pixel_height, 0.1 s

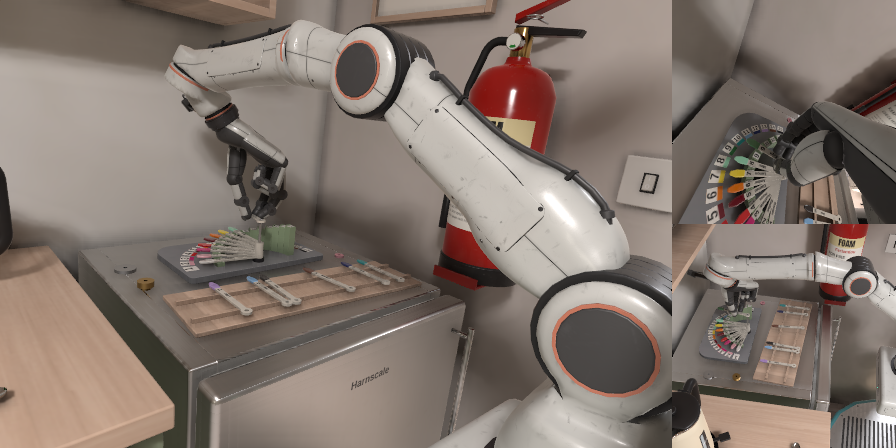R -153 212 909, 0 100 0, 86 0 51, 5, tips 21 54 176, 33 79 178, 9 80 177, -14 61 80, -31 59 72. Base. Camera 321, 3 24 97, 99 -11 0

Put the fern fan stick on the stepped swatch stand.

R252213103500500500495t502514495i499493498m499494498r500500500l501500500
